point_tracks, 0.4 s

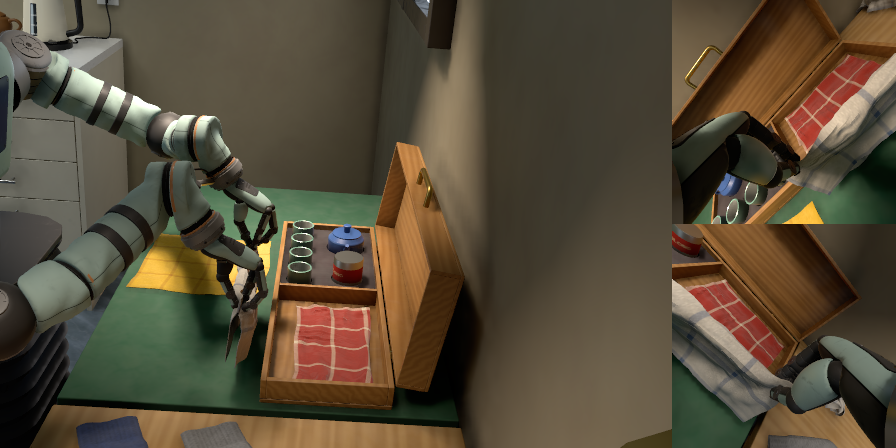R -143 115 1111, -8 92 40, 100 7 3, 0, tips 11 34 103, 18 42 105, 3 49 103. L -144 32 1298, -8 91 40, -100 -7 -3, 0, tips 12 -33 104, 18 -41 105, 4 -47 102. Base. Camera 1483, 8 -91 -40
0: (241.2, 226.9, 1.063)
1: (232.0, 300.2, 1.110)
2: (245.5, 301.1, 1.111)
3: (0.011, 0.034, 0.103)
4: (0.018, 0.042, 0.105)
5: (0.003, 0.049, 0.103)
10: (254.7, 176.5, 1.251)
11: (246.6, 241.1, 1.298)
12: (258.1, 241.9, 1.299)
13: (0.012, -0.033, 0.104)
14: (0.018, -0.041, 0.105)
15: (0.004, -0.047, 0.102)
base: (0.000, 0.000, 0.000)

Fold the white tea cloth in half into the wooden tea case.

0: (248.9, 231.2, 1.066)
1: (240.0, 304.3, 1.113)
2: (253.5, 305.1, 1.114)
3: (0.016, 0.056, 0.092)
4: (0.016, 0.024, 0.096)
5: (0.004, 0.044, 0.101)
10: (261.4, 180.3, 1.254)
11: (253.5, 244.6, 1.302)
12: (265.0, 245.3, 1.302)
13: (0.016, -0.058, 0.092)
14: (0.015, -0.021, 0.095)
